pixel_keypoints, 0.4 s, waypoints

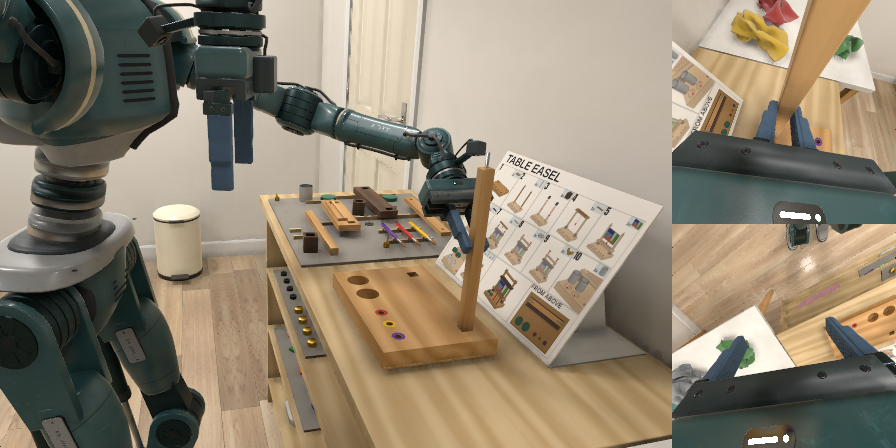R -110 -64 568, -4 94 33, 1 -33 94, 110. L 221 32 843, 19 81 -56, -96 5 -26, 19. Base. Camera 483, 4 -94 -33

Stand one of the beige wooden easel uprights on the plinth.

R395235500 L612452504629538507641537501 B500500500
